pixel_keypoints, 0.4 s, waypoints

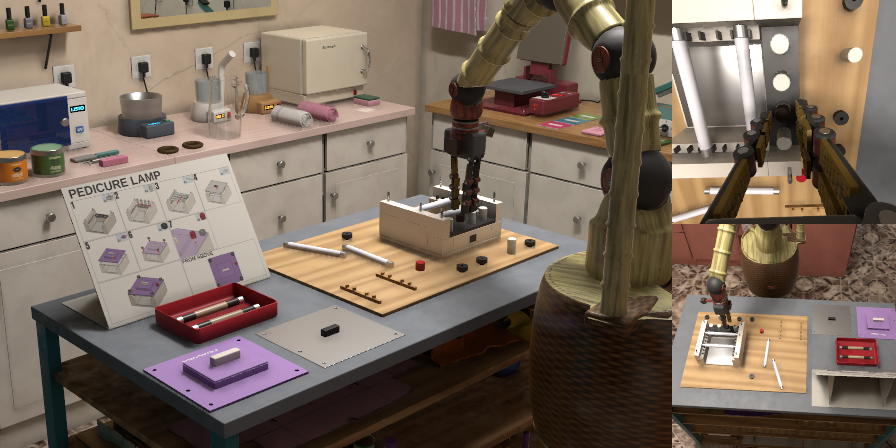R 301 -50 2431, -1 95 32, 68 24 -69, 29. Base. Camera 844, 0 -95 -31

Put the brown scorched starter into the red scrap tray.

R624411503615480503630487503 B500500500
